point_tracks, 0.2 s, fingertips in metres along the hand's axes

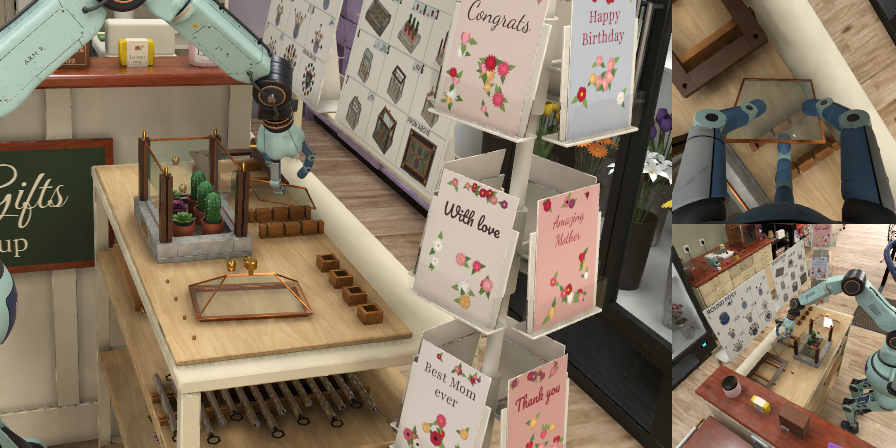R -102 -97 1977, 5 65 76, 72 50 -48, 48, tips 0 -32 147, 28 16 147, -28 16 147. Base. Camera 1617, 7 -92 -38
0: (278.7, 132.8, 1.886)
1: (272.9, 167.2, 1.993)
2: (296.3, 183.4, 1.961)
3 thumb: (0.000, -0.032, 0.147)
4 index: (0.028, 0.016, 0.147)
5 middle: (-0.028, 0.016, 0.147)
base: (0.000, 0.000, 0.000)

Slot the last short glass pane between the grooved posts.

0: (276.8, 123.1, 1.892)
1: (271.1, 158.0, 2.000)
2: (294.2, 173.8, 1.968)
5 middle: (-0.028, 0.016, 0.146)
